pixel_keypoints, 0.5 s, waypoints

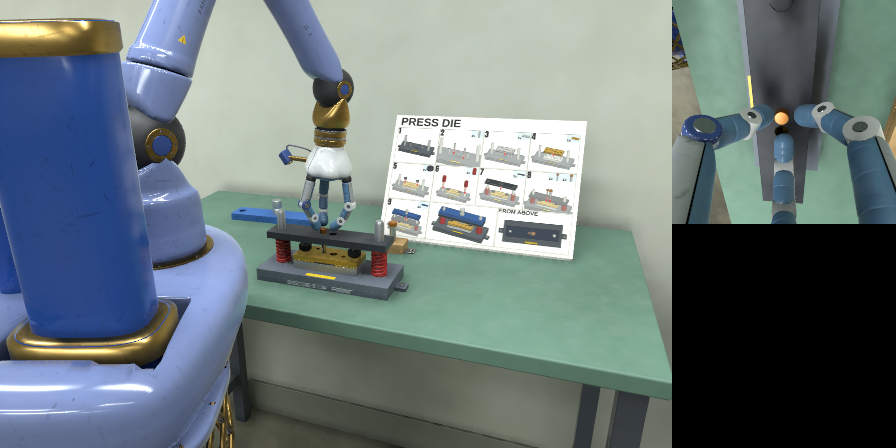R -21 -4 1048, -7 95 30, 79 -13 60, 21, tips 0 -19 147, 16 9 146, -16 9 146. Base. Camera 469, -3 -94 -34

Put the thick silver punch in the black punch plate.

R504377511496472519520459526t500490500i509505500m491505500 B500500500
